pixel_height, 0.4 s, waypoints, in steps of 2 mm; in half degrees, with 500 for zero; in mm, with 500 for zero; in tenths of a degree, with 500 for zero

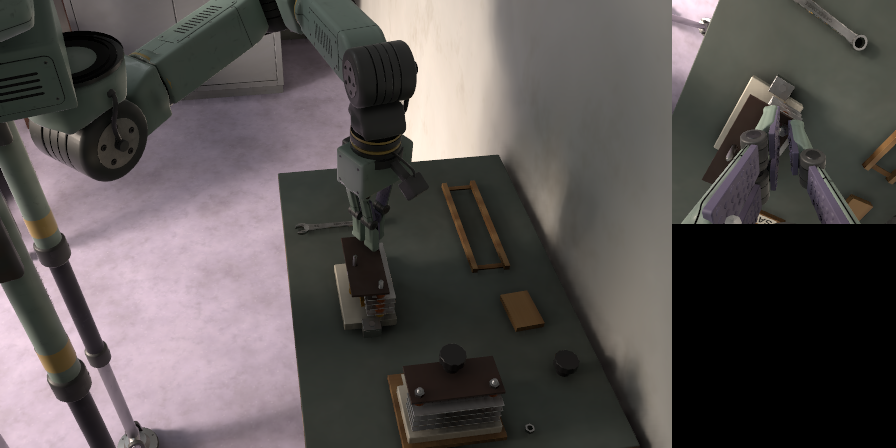R 43 660 687, -1 100 0, 78 1 63, 7. Base. Camera 1528, -1 69 73, 100 1 0

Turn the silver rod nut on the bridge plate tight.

R371230434500613500499 B500500500
